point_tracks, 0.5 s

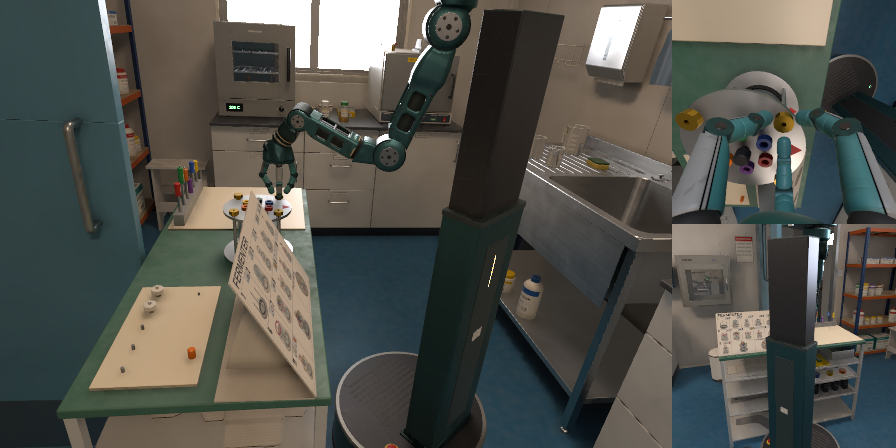R -174 -101 1295, -5 90 43, 93 20 -32, 33, tips 0 -24 153, 21 12 152, -22 12 153. Base. Camera 655, 5 -90 -43
0: (277.7, 151.5, 1.244)
1: (270.4, 188.2, 1.304)
2: (285.7, 191.3, 1.287)
3: (0.000, -0.024, 0.153)
4: (0.021, 0.012, 0.152)
5: (-0.022, 0.012, 0.153)
base: (0.000, 0.000, 0.000)

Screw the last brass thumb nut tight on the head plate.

0: (277.8, 154.8, 1.248)
1: (271.8, 191.5, 1.307)
2: (284.3, 194.2, 1.292)
3: (0.000, -0.019, 0.153)
4: (0.017, 0.010, 0.152)
5: (-0.017, 0.009, 0.153)
